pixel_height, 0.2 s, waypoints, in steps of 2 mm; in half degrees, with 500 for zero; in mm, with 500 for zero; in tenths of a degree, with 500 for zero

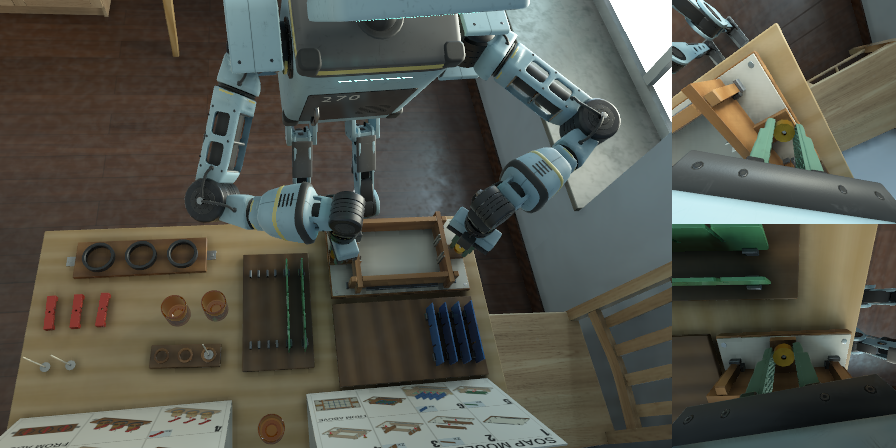R 118 1068 470, 0 100 0, -29 0 96, 26. L 431 1067 500, 0 100 0, 79 0 -61, 26. Base. Camera 1914, 10 88 46, 99 -11 0

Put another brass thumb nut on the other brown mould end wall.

R336253423499500501509 L459246424500499500509 B500501500
